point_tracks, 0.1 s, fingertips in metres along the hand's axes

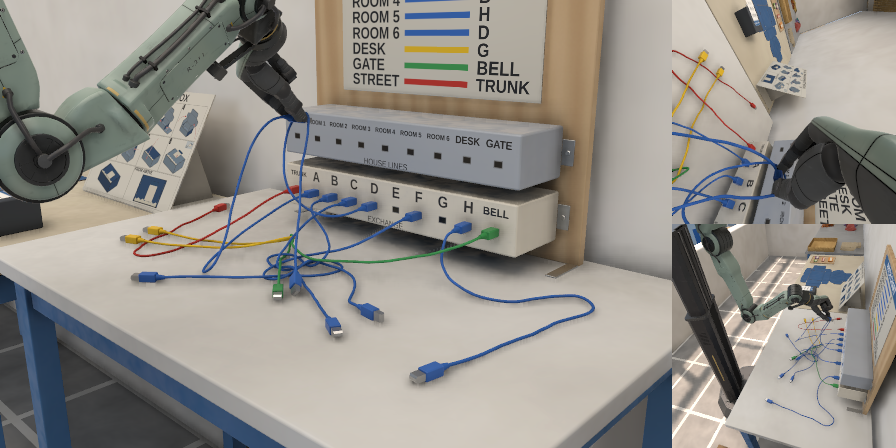R -71 -181 1141, 54 64 55, -50 -28 82, 1, tips 18 41 149, 23 69 151, 8 54 75, -14 52 67. Base. Camera 366, -2 -96 -27
0: (246.3, 54.2, 1.075)
1: (294.3, 112.2, 1.132)
2: (288.4, 110.3, 1.149)
3 thumb: (0.018, 0.041, 0.149)
4 index: (0.023, 0.069, 0.151)
5 middle: (0.008, 0.054, 0.075)
6 ring: (-0.014, 0.052, 0.067)
base: (0.000, 0.000, 0.000)

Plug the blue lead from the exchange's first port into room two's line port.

0: (271.3, 61.9, 1.068)
1: (317.3, 112.0, 1.144)
2: (309.6, 109.9, 1.158)
3 thumb: (0.021, 0.059, 0.143)
4 index: (0.025, 0.052, 0.145)
5 middle: (0.008, 0.053, 0.076)
6 ring: (-0.014, 0.051, 0.068)
